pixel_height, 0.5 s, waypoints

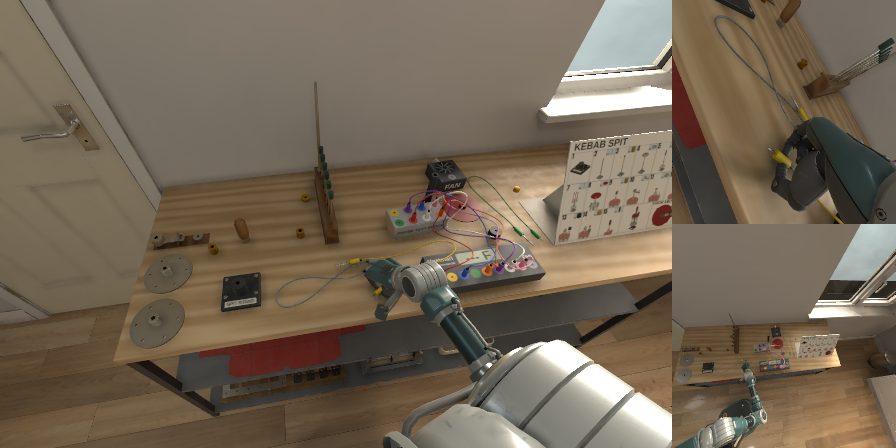R 119 744 408, 11 99 9, -65 1 76, 3, tips 19 33 107, 19 57 108, 7 45 63, -10 43 56, -22 42 51. Base. Camera 741, 0 76 66, 100 0 0

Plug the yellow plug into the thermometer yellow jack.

R380289000500500500514t499492500i499511500m500499506r500498506l500499504 B500500500
